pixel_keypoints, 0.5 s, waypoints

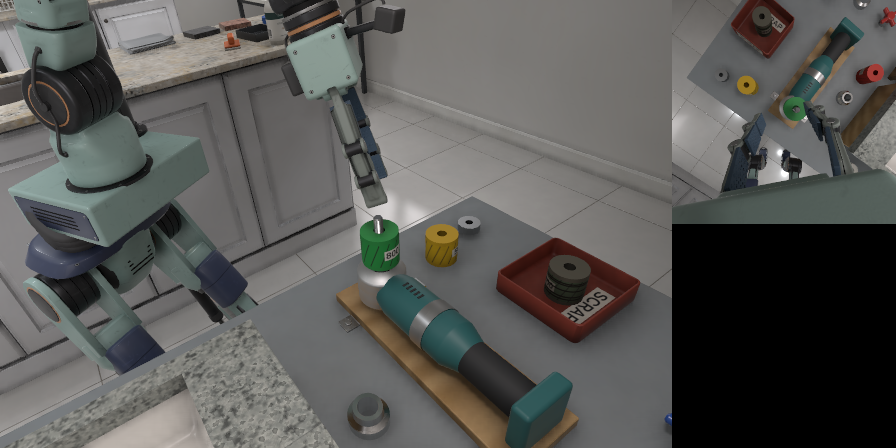R 47 -59 562, 37 83 41, -10 47 -87, 70. Base. Camera 476, -11 -81 -57

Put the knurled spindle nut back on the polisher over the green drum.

R595244591585367590630384615 B500500500
